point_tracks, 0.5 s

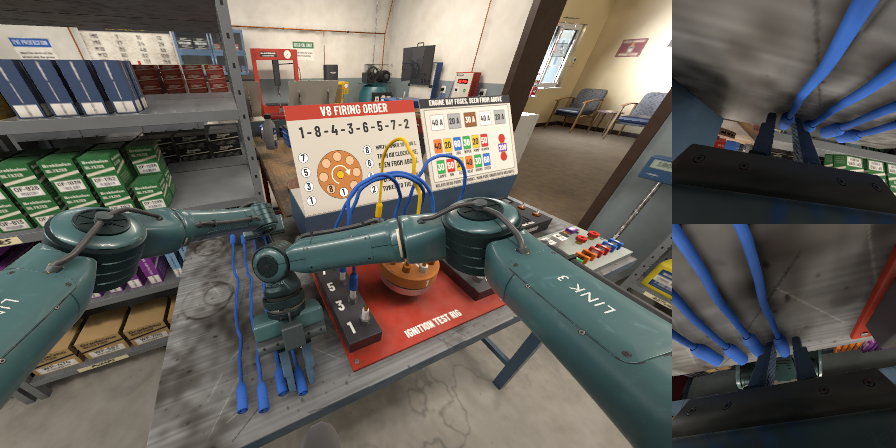R -60 265 406, 18 98 8, 93 -20 32, 23. L -230 31 758, -26 22 94, -93 20 -30, 23. Base. Camera 1341, 0 -83 -55
0: (286.2, 310.4, 0.397)
1: (287.6, 381.7, 0.399)
2: (312.0, 371.5, 0.413)
10: (262.5, 224.8, 0.645)
11: (256.8, 234.2, 0.752)
12: (270.5, 231.3, 0.765)
base: (0.000, 0.000, 0.000)

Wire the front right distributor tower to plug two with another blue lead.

0: (286.3, 311.0, 0.398)
1: (294.4, 379.4, 0.404)
2: (305.8, 374.6, 0.411)
10: (262.6, 225.4, 0.647)
11: (260.6, 233.9, 0.756)
12: (267.0, 232.6, 0.763)
